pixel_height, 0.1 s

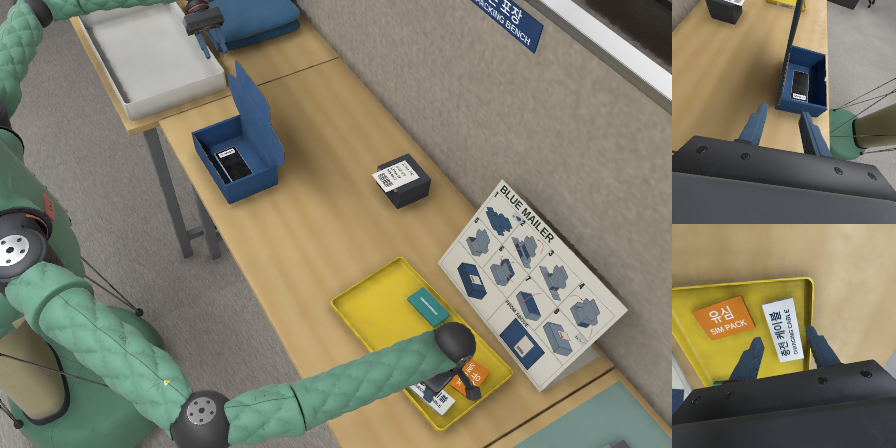R 245 1348 573, -1 100 0, -70 -1 -71, 59. L -345 1184 1553, 38 62 -69, -87 -2 -50, 44. Base. Camera 1421, 1 79 61, 100 -1 0

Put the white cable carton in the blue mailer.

R435393033500500500500 L215051238
